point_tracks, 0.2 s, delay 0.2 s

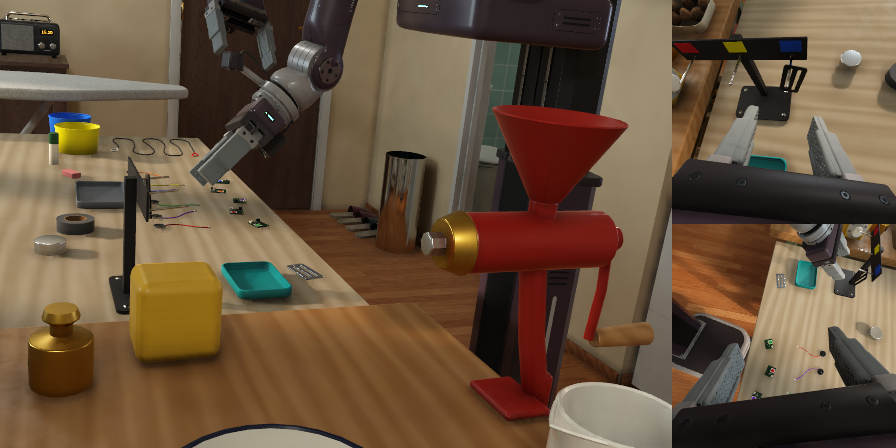R -156 -294 1292, 20 90 -39, -73 -13 -67, 94. L -179 -71 1032, -67 71 -23, -36 -4 93, 56. Camera 1154, 9 -96 -28
0: (234.2, -2.0, 1.339)
1: (270.3, 61.5, 1.331)
2: (216.8, 42.8, 1.254)
10: (265.4, 113.0, 1.059)
11: (200.3, 172.6, 1.068)
12: (211.0, 171.0, 0.997)

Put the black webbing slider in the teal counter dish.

0: (234.3, -2.0, 1.339)
1: (270.4, 61.5, 1.331)
2: (216.9, 42.7, 1.254)
10: (231.4, 114.4, 1.046)
11: (170.6, 179.1, 1.057)
12: (179.4, 178.3, 0.986)
